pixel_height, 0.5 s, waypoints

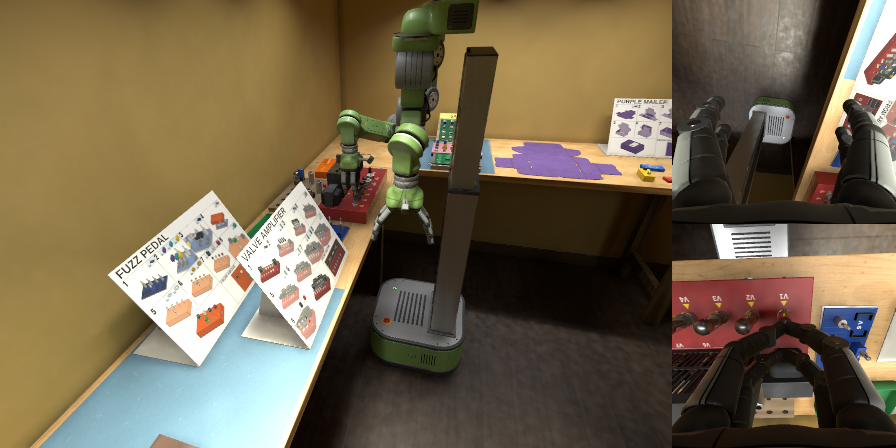R 34 587 1242, 1 100 0, -31 0 -95, 0, tips 18 -4 147, 18 7 147, -18 4 147, -18 -7 147. L 156 520 797, 0 100 0, -98 0 18, 126, tips 18 74 147, 18 -74 147, -18 -74 147, -18 74 147. Base. Camera 722, -2 51 86, 100 4 0

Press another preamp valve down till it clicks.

R361181145500519502500t500509495i500487494m500488494r500512494 L402233204500500500500 B500500500
